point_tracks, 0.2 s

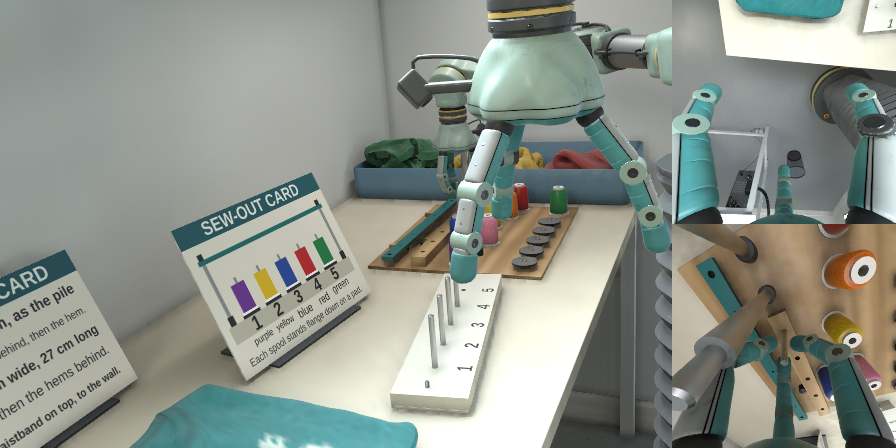R 268 -77 1587, 12 95 29, 17 27 -95, 18, tips 0 -17 146, 15 8 146, -15 9 146. L 155 7 552, 11 95 29, -12 -28 95, 142, tips 0 82 147, 71 -41 147, -71 -41 147. Camera 506, -11 -95 -29
0: (453.2, 134.3, 1.552)
1: (454.0, 186.1, 1.605)
2: (459.8, 190.0, 1.569)
3: (0.000, -0.017, 0.146)
4: (0.015, 0.008, 0.146)
5: (-0.015, 0.009, 0.146)
10: (531.9, 73.1, 0.517)
11: (501.0, 204.8, 0.629)
12: (585.7, 267.2, 0.474)
13: (0.000, 0.082, 0.147)
14: (0.071, -0.041, 0.147)
15: (-0.071, -0.041, 0.147)

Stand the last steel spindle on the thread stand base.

0: (453.4, 134.3, 1.551)
1: (454.2, 186.2, 1.604)
2: (459.8, 190.0, 1.569)
3: (0.000, -0.016, 0.146)
4: (0.013, 0.007, 0.146)
5: (-0.014, 0.008, 0.146)
10: (531.8, 73.1, 0.517)
11: (500.8, 204.7, 0.629)
12: (585.7, 267.2, 0.475)
